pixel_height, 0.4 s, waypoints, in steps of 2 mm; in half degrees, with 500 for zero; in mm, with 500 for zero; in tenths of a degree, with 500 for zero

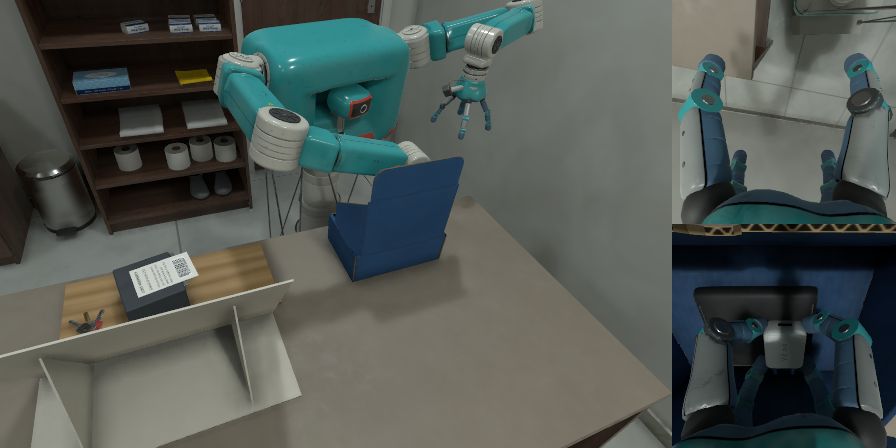R 184 673 743, 0 100 0, 92 0 -39, 45, tips 0 -29 123, 31 0 123, 0 29 123, -29 0 123. L 372 505 1033, 0 100 0, -98 0 21, 126, tips 0 73 123, 72 0 123, 0 -73 123, -73 0 123. Base. Camera 1531, 4 65 76, 100 -6 0

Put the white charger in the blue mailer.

R394235430500500500515t500490500i509500500m500509500r491500500 L460122513500499500500t500500500i501500500m500499500r500500500 B499500500
